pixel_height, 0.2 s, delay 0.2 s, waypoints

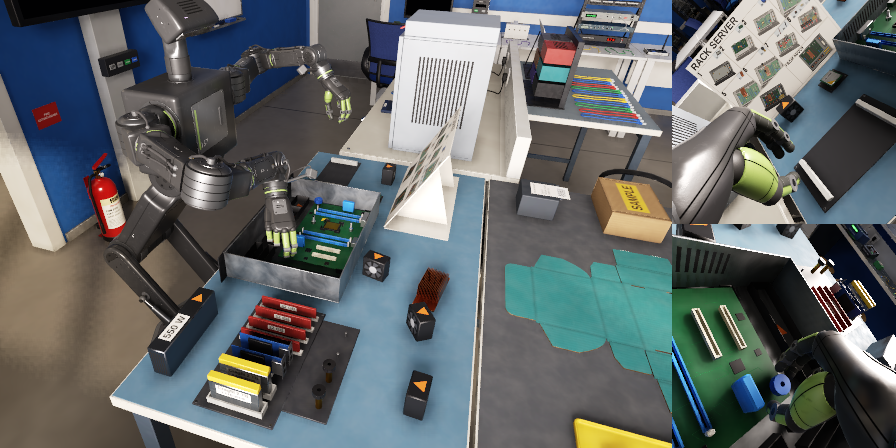R -110 708 943, 0 100 -1, 26 -1 -96, 35, tips 14 22 124, 24 72 125, 6 72 126, -10 41 62, -22 39 57. L 17 553 1509, 0 100 -1, -84 0 54, 23, tips 15 -28 124, 24 -66 126, 6 -66 125, -10 -40 66, -21 -40 59. Base. Camera 745, 2 56 83, 100 -3 0

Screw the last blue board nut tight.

R286246037500448499499t499499500i500500500m500499500r500501502l500500502 L335117192500500500501t500501500i500499500m500500500r500500500l500500500 B500500500
